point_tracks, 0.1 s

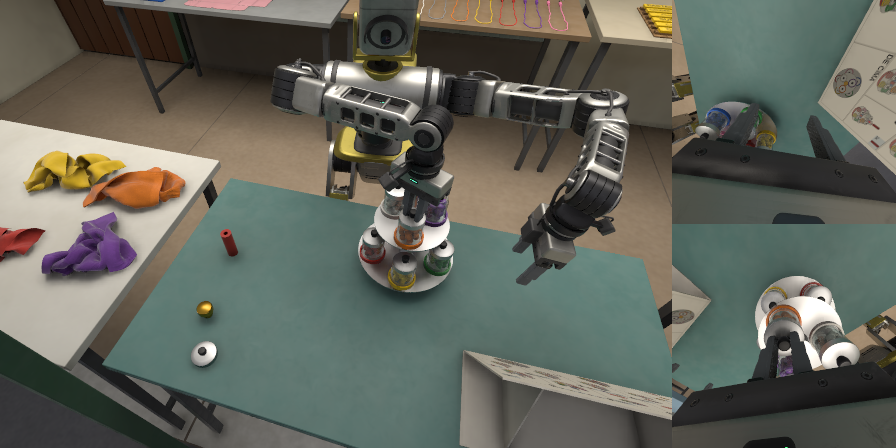R 162 -24 783, 2 65 76, -74 -50 45, 18. L 375 79 753, -15 61 78, -21 75 -63, 68. Base. Camera 832, -2 -65 -76
0: (421.4, 167.8, 0.691)
1: (419.9, 215.9, 0.774)
2: (404.7, 207.1, 0.791)
10: (557.3, 226.4, 0.660)
11: (523.3, 280.7, 0.726)
12: (518.6, 245.0, 0.781)
base: (0.000, 0.000, 0.000)

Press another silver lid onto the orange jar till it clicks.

0: (421.3, 168.2, 0.692)
1: (422.0, 217.6, 0.772)
2: (402.5, 206.1, 0.794)
10: (557.2, 226.5, 0.660)
11: (523.2, 280.8, 0.726)
12: (518.5, 245.1, 0.781)
